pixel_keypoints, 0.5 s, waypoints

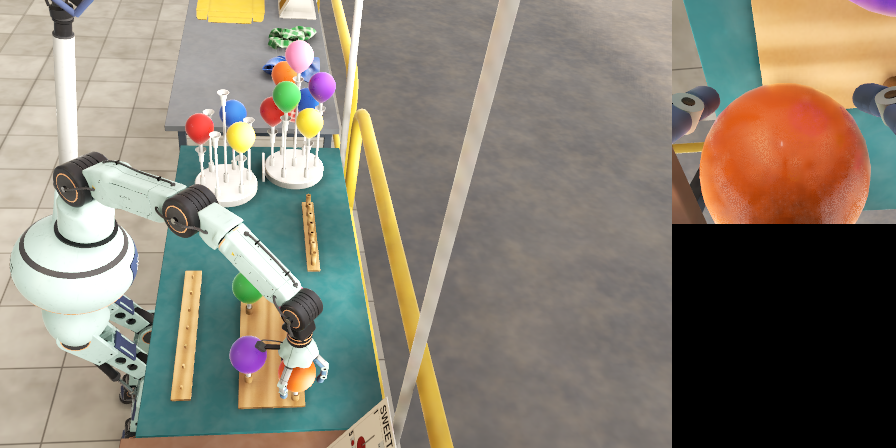R -99 381 1604, -9 76 65, 49 -54 69, 100, tips 0 -57 147, 52 30 147, -50 29 146. Base. Camera 1435, 8 -76 -65

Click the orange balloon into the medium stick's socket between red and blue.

R462690510448757512470713506t500503500i494497500m509495500 B500500500
